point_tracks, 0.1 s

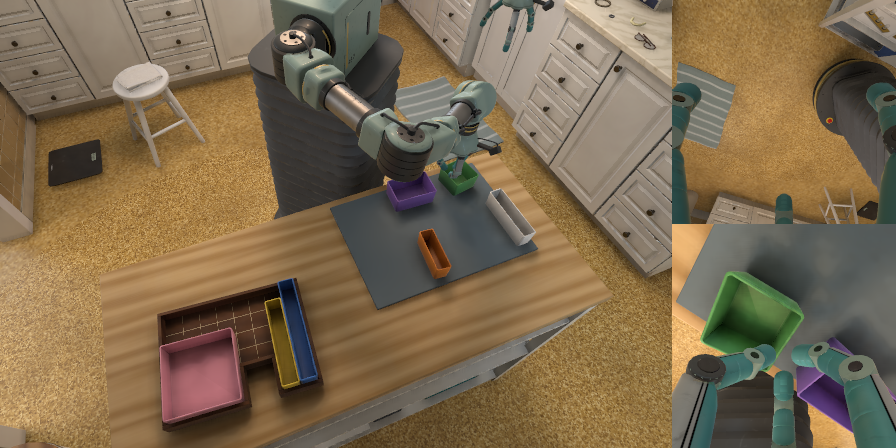R 319 -154 1126, 1 56 83, -87 42 -27, 17, tips 0 -17 147, 14 8 147, -15 8 146. L 531 -598 1264, 1 56 83, -23 81 -54, 142, tips 0 82 147, 71 -41 147, -71 -41 147. Base. Camera 945, -1 -56 -83
0: (460.7, 135.7, 1.026)
1: (455.4, 164.9, 1.131)
2: (444.7, 170.1, 1.121)
3: (0.000, -0.017, 0.147)
4: (0.014, 0.008, 0.147)
5: (-0.015, 0.008, 0.146)
10: (519.5, -8.5, 1.164)
11: (505.3, 46.1, 1.220)
12: (505.4, 17.3, 1.308)
13: (0.000, 0.082, 0.147)
14: (0.071, -0.041, 0.147)
15: (-0.071, -0.041, 0.147)
base: (0.000, 0.000, 0.000)

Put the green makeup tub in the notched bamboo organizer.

0: (458.9, 142.5, 1.044)
1: (453.5, 170.7, 1.148)
2: (442.8, 175.7, 1.138)
3: (0.000, -0.017, 0.146)
4: (0.014, 0.008, 0.146)
10: (519.5, -8.5, 1.164)
11: (505.3, 46.2, 1.220)
12: (505.4, 17.3, 1.308)
